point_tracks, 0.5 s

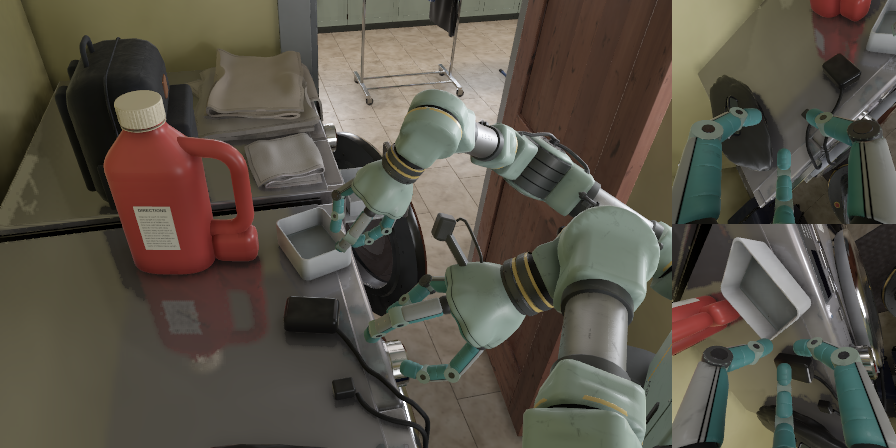R 16 21 858, -50 66 57, 58 74 -34, 27, tips 0 -23 146, 18 11 146, -18 11 146. L 68 130 614, -76 43 50, 15 -63 77, 59, tips 0 37 147, 32 -19 147, -32 -19 146. Camera 1963, 0 -77 -63
0: (385.8, 183.7, 0.789)
1: (336.2, 225.0, 0.866)
2: (353.5, 246.9, 0.849)
3: (0.000, -0.023, 0.146)
4: (0.018, 0.011, 0.146)
5: (-0.018, 0.011, 0.146)
10: (488.0, 298.6, 0.554)
11: (396.5, 310.0, 0.644)
12: (392.0, 363.9, 0.584)
13: (0.000, 0.037, 0.147)
14: (0.032, -0.019, 0.147)
15: (-0.032, -0.019, 0.146)

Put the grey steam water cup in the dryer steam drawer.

0: (378.8, 184.9, 0.788)
1: (330.6, 226.2, 0.867)
2: (348.8, 250.7, 0.845)
3: (0.000, -0.025, 0.146)
4: (0.021, 0.013, 0.147)
5: (-0.021, 0.013, 0.147)
10: (489.9, 298.3, 0.554)
11: (397.9, 309.7, 0.643)
12: (393.6, 363.5, 0.583)
14: (0.032, -0.019, 0.146)
15: (-0.033, -0.019, 0.146)
